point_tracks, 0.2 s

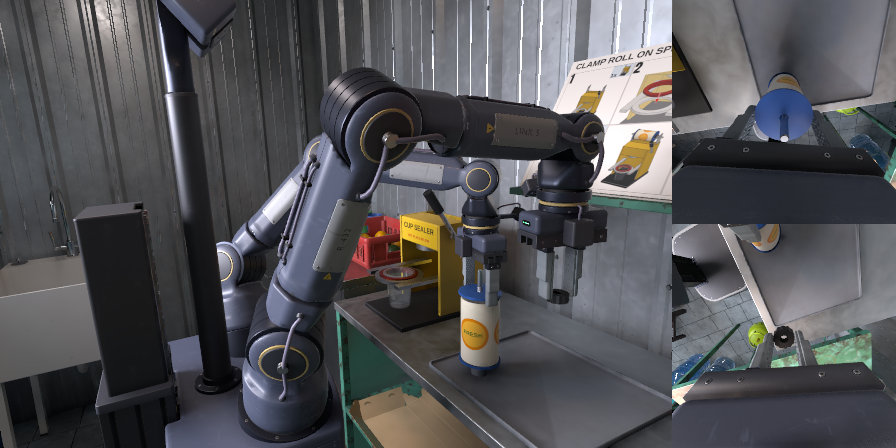R 337 98 618, 6 98 21, 99 -9 13, 30. L 283 132 801, 6 98 20, 15 19 -97, 78. Base. Camera 493, -6 -98 -21
0: (561.7, 209.7, 0.593)
1: (541.8, 289.3, 0.615)
2: (572.1, 285.7, 0.622)
10: (479.4, 230.6, 0.776)
11: (491.9, 299.5, 0.753)
12: (467.3, 281.8, 0.849)
base: (0.000, 0.000, 0.000)

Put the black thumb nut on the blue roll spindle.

0: (561.6, 209.7, 0.593)
1: (543.9, 289.0, 0.615)
2: (570.0, 285.9, 0.621)
10: (479.4, 233.4, 0.778)
11: (495.9, 305.1, 0.741)
12: (464.2, 282.0, 0.864)
